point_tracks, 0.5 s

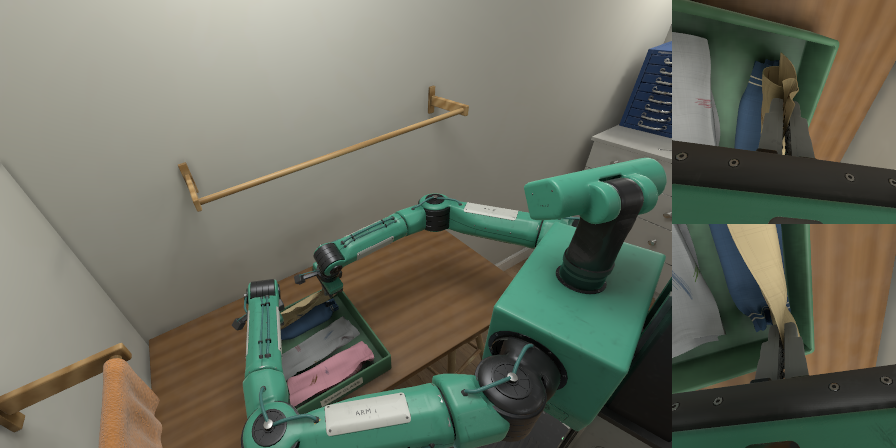R -32 222 1116, -6 59 80, -53 -70 48, 3. L -202 304 1045, -6 58 81, -52 -71 47, 4. Base. Camera 1730, -13 -79 -60
0: (326.9, 272.7, 1.020)
1: (327.1, 292.3, 1.111)
2: (323.7, 286.9, 1.122)
10: (266.3, 305.5, 0.948)
11: (268.7, 316.9, 1.051)
12: (272.0, 323.4, 1.040)
base: (0.000, 0.000, 0.000)

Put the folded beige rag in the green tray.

0: (329.1, 277.9, 1.017)
1: (328.9, 296.6, 1.110)
2: (325.8, 291.8, 1.119)
10: (268.8, 310.7, 0.946)
11: (271.1, 322.2, 1.048)
12: (273.9, 327.7, 1.039)
